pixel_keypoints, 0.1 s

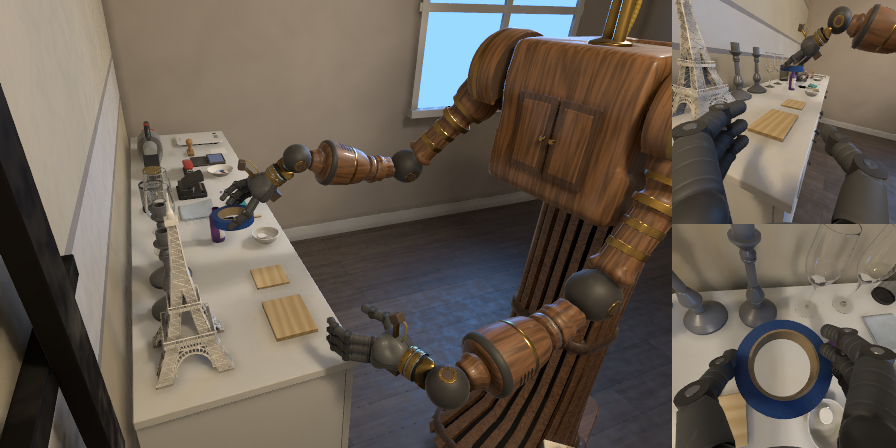R -286 -35 1211, -78 59 20, -25 -59 77, 93, tips 0 -61 144, 23 49 147, 0 49 146, -23 58 145. L 31 200 915, -70 -36 62, 71 -31 63, 84, tips 0 52 145, 23 -50 147, 0 -50 147, -23 -50 147. Camera 707, 3 -88 -47

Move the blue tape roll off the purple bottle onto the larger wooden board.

R437453480407512477400480472t500504501i500500500m500500500r500492501 L559689500532625502495661498t500500500i500500500m500500500r500500500
